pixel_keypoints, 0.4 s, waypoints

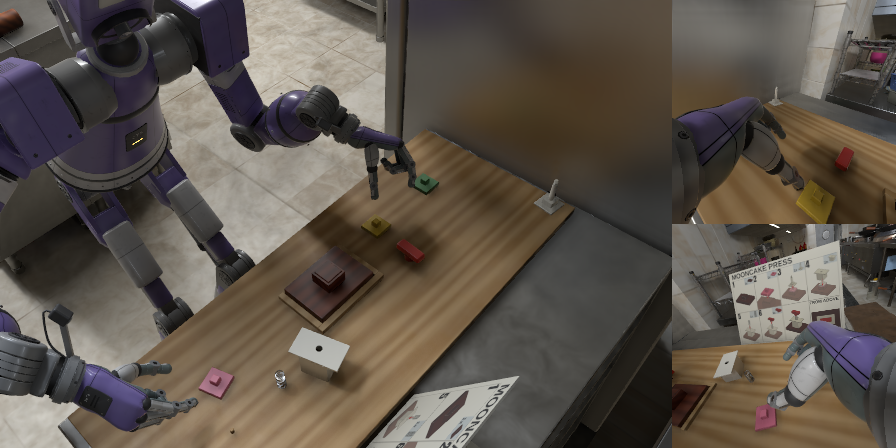R -236 240 914, 59 6 80, 65 55 -52, 38, tips 15 10 124, 15 83 126, 6 44 74, -10 40 67. L 121 -77 1245, 30 94 14, -95 30 4, 45, tips 15 0 126, 16 -77 126, 6 -44 73, -10 -40 65. Base. Camera 973, -5 -66 -75

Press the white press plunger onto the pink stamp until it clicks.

R280782508336740507351760524t500513499i501487498m500500498r500500498 L585339483593431478619414486t500493498i500495500m500500501r500500501 B500500500
